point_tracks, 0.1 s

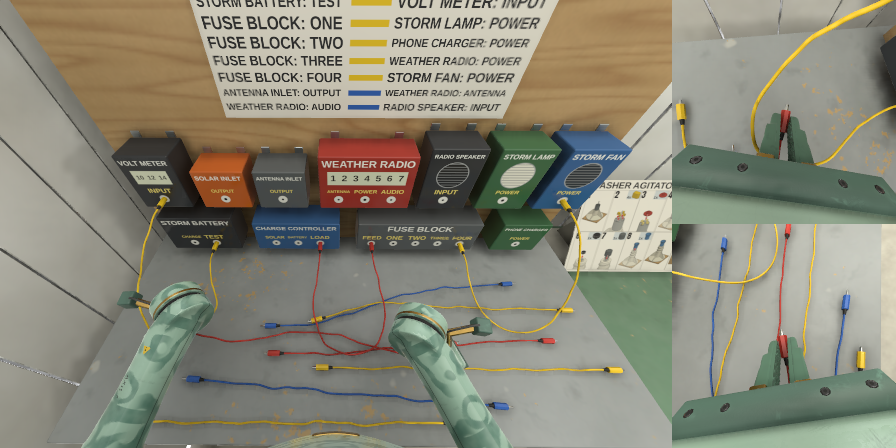R 239 255 561, 54 42 73, 31 71 -64, 11. L -355 219 585, -53 38 76, 40 -68 62, 11. Base. Head 0 47. Camera 1476, 0 -68 -74
0: (432.5, 337.9, 0.474)
1: (443.9, 336.6, 0.571)
2: (452.6, 351.5, 0.551)
10: (177.8, 315.9, 0.494)
11: (179.0, 316.0, 0.594)
12: (168.1, 328.8, 0.575)
base: (0.000, 0.000, 0.000)
head: (0.000, 0.826)

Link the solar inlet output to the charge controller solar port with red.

0: (434.0, 355.6, 0.445)
1: (446.8, 352.4, 0.540)
2: (453.0, 362.5, 0.528)
10: (198.0, 320.8, 0.486)
11: (198.2, 318.5, 0.589)
12: (190.4, 326.3, 0.577)
